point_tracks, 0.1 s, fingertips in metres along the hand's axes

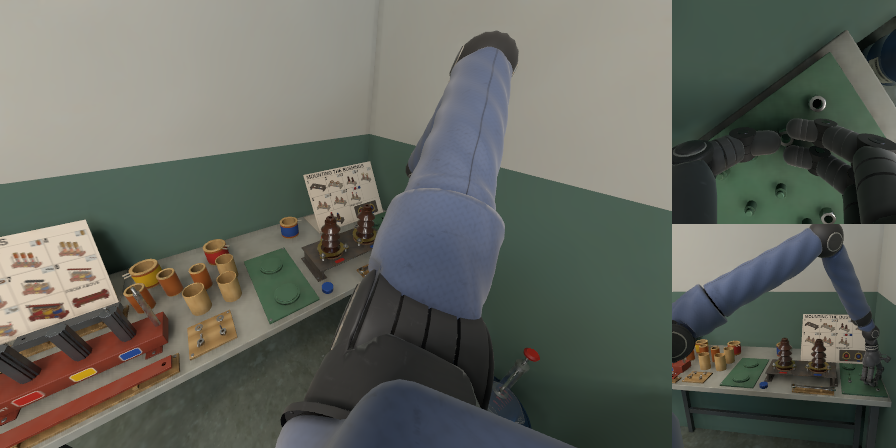R 387 36 1116, 13 79 60, -12 61 -78, 3, tips 0 -15 158, 15 12 160, -15 10 160. Base. Head -68 32. Camera 640, 0 -84 -53
0: (414.7, 210.3, 1.044)
1: (412.3, 228.7, 1.125)
2: (413.0, 231.7, 1.106)
3 thumb: (0.000, -0.015, 0.158)
4 index: (0.015, 0.012, 0.160)
5 middle: (-0.015, 0.010, 0.160)
base: (0.000, 0.000, 0.000)
head: (-1.182, 0.557)

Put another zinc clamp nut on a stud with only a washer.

0: (413.7, 205.2, 1.020)
1: (411.0, 224.5, 1.101)
2: (411.8, 227.1, 1.084)
3 thumb: (0.000, -0.014, 0.158)
4 index: (0.015, 0.010, 0.159)
5 middle: (-0.015, 0.009, 0.159)
head: (-1.180, 0.558)
